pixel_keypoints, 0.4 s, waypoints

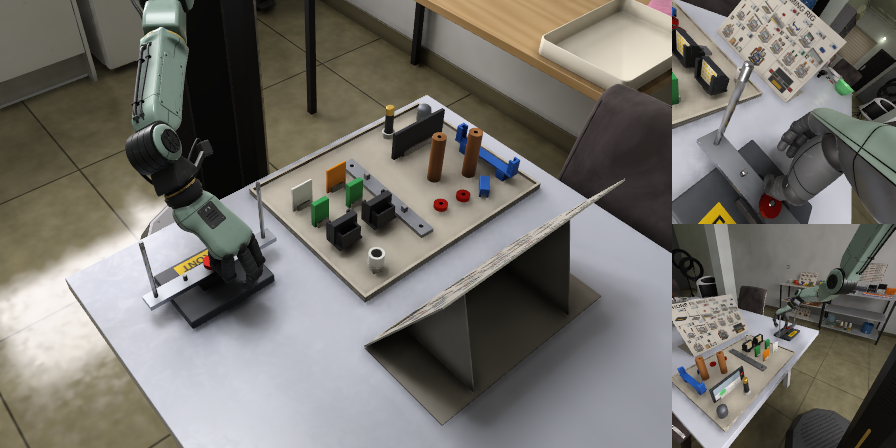R -184 80 1248, 0 70 72, 81 42 -41, 46, tips 28 26 148, 31 91 150, 8 91 150, -14 49 79. Base. Camera 1778, 1 -70 -71

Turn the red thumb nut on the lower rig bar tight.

R377507487371565488400591486t487496500i500500500m500500500r500500499 B500500500
